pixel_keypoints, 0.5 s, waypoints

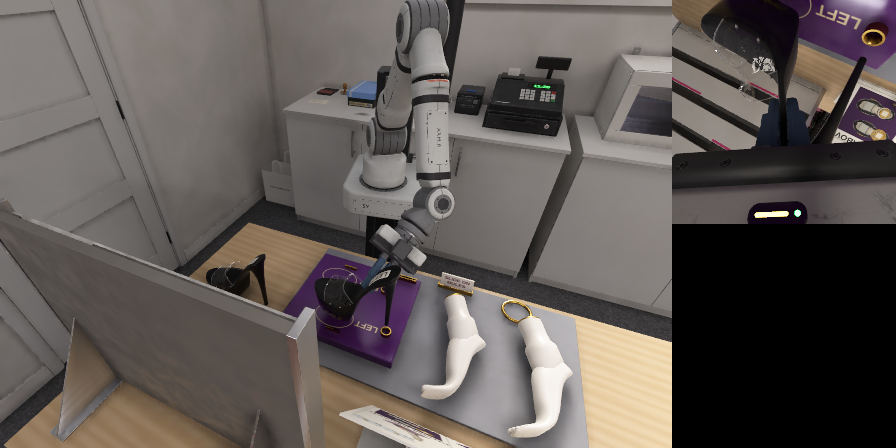R 70 128 735, -63 77 -8, 78 63 1, 6. Base. Camera 702, -2 -81 -59

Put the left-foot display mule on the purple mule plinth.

R565541531528601531535610531 B500500500
